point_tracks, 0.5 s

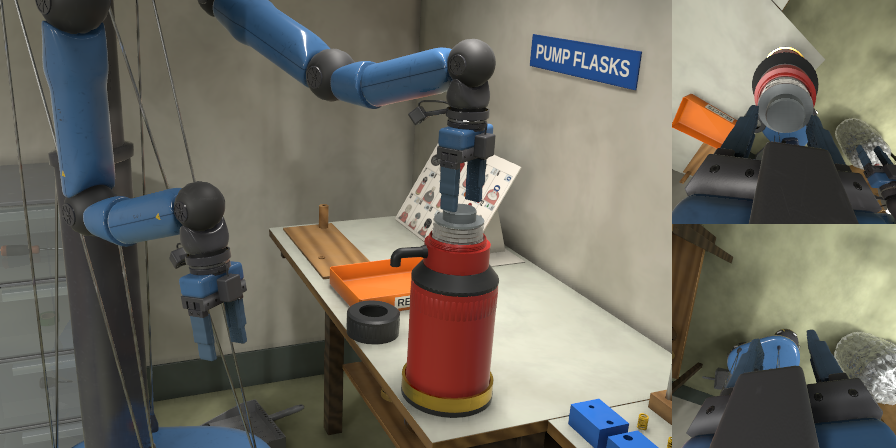R -178 188 1186, 12 97 23, -57 26 -78, 60. L 211 -43 1259, -1 95 33, -66 24 -72, 66. Base. Camera 735, 2 -94 -33
0: (209.8, 270.0, 1.159)
1: (239.0, 332.9, 1.218)
2: (204.1, 352.3, 1.155)
10: (465.7, 126.8, 1.220)
11: (446.5, 203.1, 1.228)
12: (474.2, 192.2, 1.290)
base: (0.000, 0.000, 0.000)

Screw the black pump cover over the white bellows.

0: (209.7, 270.0, 1.159)
1: (238.9, 332.8, 1.218)
2: (204.1, 352.2, 1.155)
10: (495.8, 108.7, 1.290)
11: (481.1, 181.5, 1.295)
12: (498.8, 171.2, 1.362)
